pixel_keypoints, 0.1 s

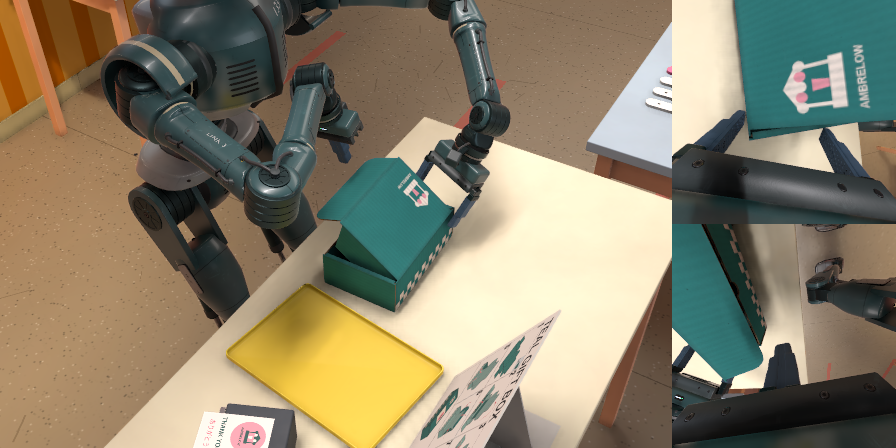R 16 -136 1659, 27 58 77, -85 -23 48, 0. L 198 -41 1673, -44 76 47, -63 -64 44, 104. Base. Camera 1179, -3 -74 -68

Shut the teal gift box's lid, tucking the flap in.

R493314479525380474499372486 L627398501575440502619499500
